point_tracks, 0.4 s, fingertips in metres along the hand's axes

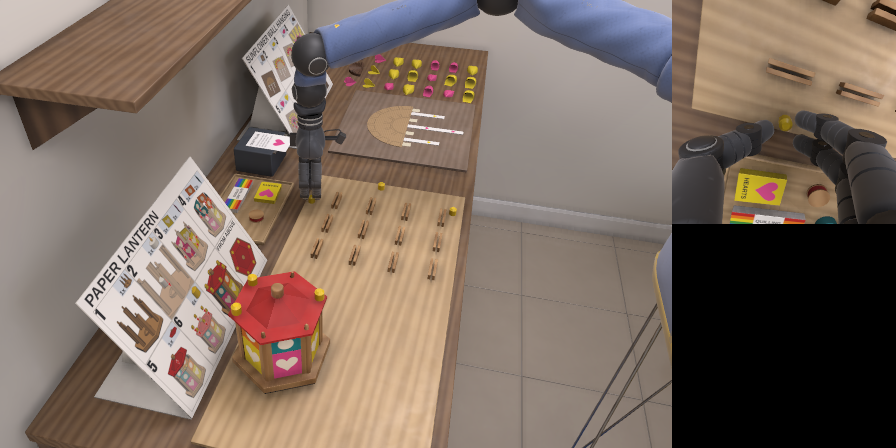R -62 -92 1500, -1 81 59, -2 59 -81, 22, tips 0 -23 177, 15 22 178, -15 22 178. Base. Camera 1742, 1 -77 -64
0: (309.7, 145.0, 1.429)
1: (311.0, 182.3, 1.517)
2: (310.2, 191.3, 1.483)
3 thumb: (0.000, -0.023, 0.177)
4 index: (0.015, 0.022, 0.178)
5 middle: (-0.015, 0.022, 0.178)
base: (0.000, 0.000, 0.000)

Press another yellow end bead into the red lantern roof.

0: (309.8, 152.2, 1.443)
1: (311.1, 188.7, 1.531)
2: (310.2, 197.8, 1.497)
3 thumb: (0.000, -0.024, 0.177)
4 index: (0.015, 0.021, 0.178)
